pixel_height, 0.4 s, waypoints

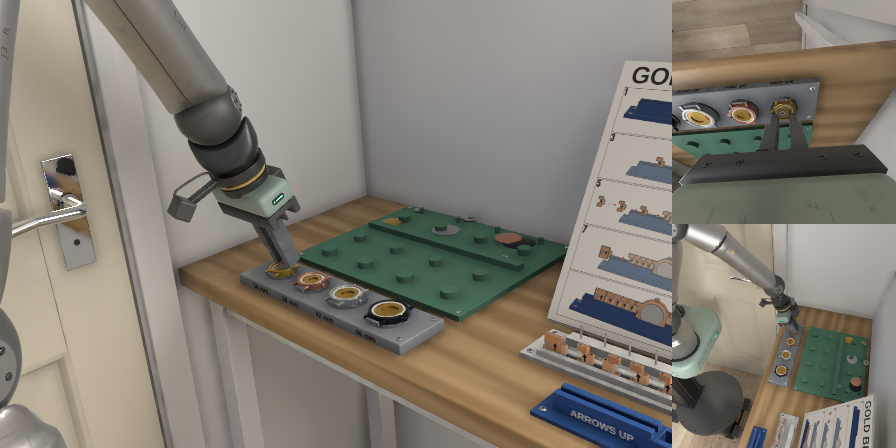R -102 370 886, 27 93 25, -67 0 74, 14. Camera 404, -3 35 94, 100 9 0

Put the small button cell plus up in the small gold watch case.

R283251036500500500486
